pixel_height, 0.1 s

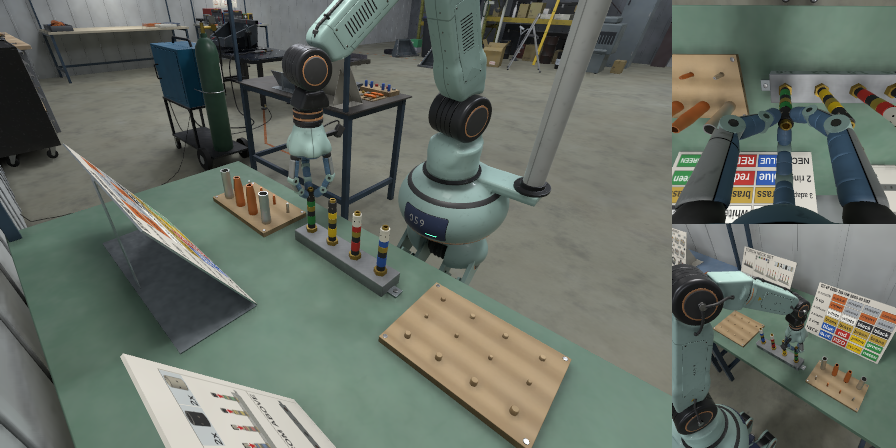R -53 358 664, 0 100 0, 27 0 -96, 13, tips 0 -12 146, 14 8 146, -12 8 146. Base. Camera 496, 1 56 83, 100 -2 0

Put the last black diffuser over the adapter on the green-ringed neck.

R309189139500500500503t500498500i502501500m498501500 B500500500
